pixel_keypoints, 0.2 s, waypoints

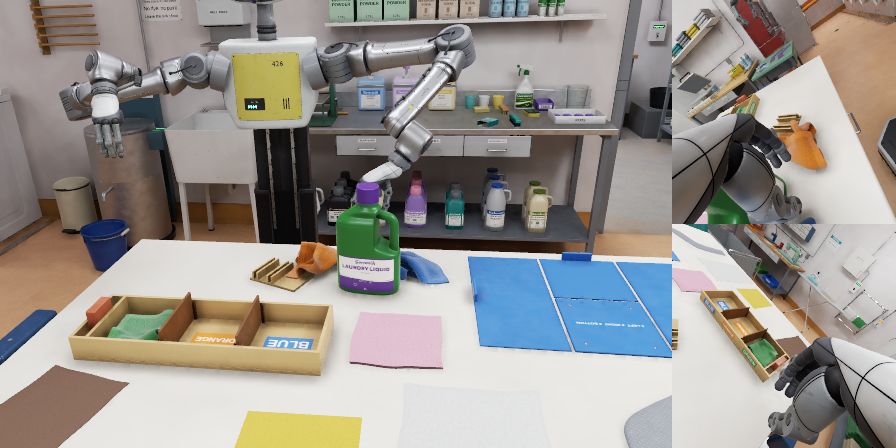R -583 -197 1483, 4 92 40, 21 39 -90, 27, tips 15 29 134, 25 72 135, 6 73 135, -11 73 132. L 102 -37 1558, -2 92 38, 97 -7 22, 46, tips 14 -20 134, 25 -81 135, 7 -82 135, -11 -82 131. Base. Camera 746, -4 -92 -40

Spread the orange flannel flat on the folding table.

R272322504282385501280391506t500500500i500500500r500500500 L534415502545475502520478501t500500500i500500501m500500500r500500500 B480472457
